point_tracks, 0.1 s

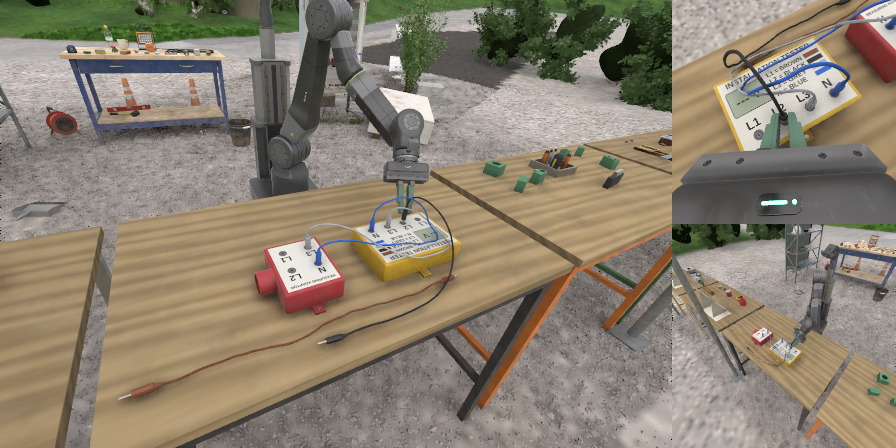R 181 -39 817, -4 100 -7, -100 -4 -6, 11. Base. Camera 506, 6 -83 -56
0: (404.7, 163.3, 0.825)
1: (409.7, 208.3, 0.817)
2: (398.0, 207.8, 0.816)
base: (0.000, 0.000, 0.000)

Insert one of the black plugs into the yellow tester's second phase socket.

0: (403.8, 166.7, 0.831)
1: (406.5, 211.4, 0.823)
2: (399.1, 211.0, 0.822)
base: (0.000, 0.000, 0.001)
